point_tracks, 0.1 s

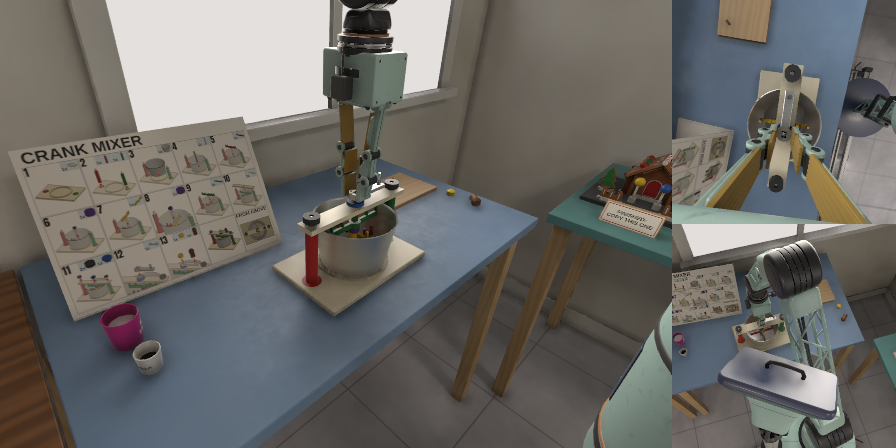R 39 -75 721, -3 86 51, 70 38 -60, 26. Base. Camera 488, 3 -86 -51
0: (359.1, 122.8, 0.660)
1: (346.6, 180.7, 0.735)
2: (364.1, 188.3, 0.707)
base: (0.000, 0.000, 0.000)

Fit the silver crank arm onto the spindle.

0: (358.9, 125.5, 0.662)
1: (348.3, 183.7, 0.734)
2: (361.8, 189.7, 0.713)
